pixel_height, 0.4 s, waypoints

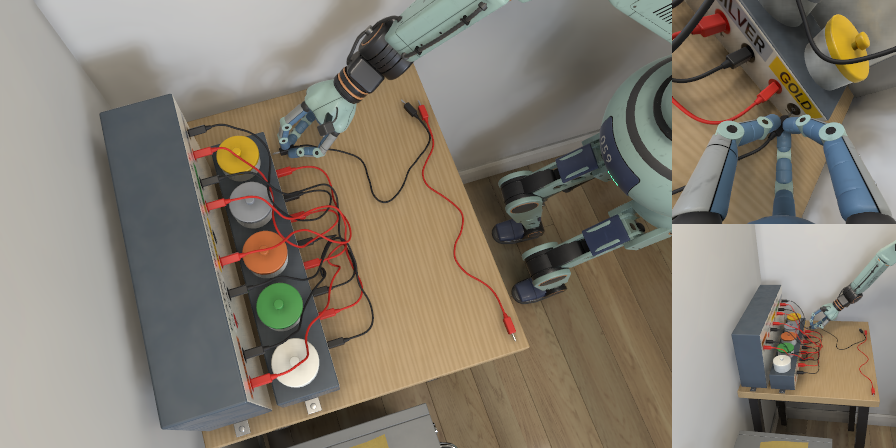R -103 978 496, -68 64 -35, -58 -19 79, 7, tips 0 -13 146, 6 4 143, -12 7 146. Camera 1026, -2 94 33, 100 2 0

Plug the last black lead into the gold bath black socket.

R285145049500500500493t500506497i500500500m505494497
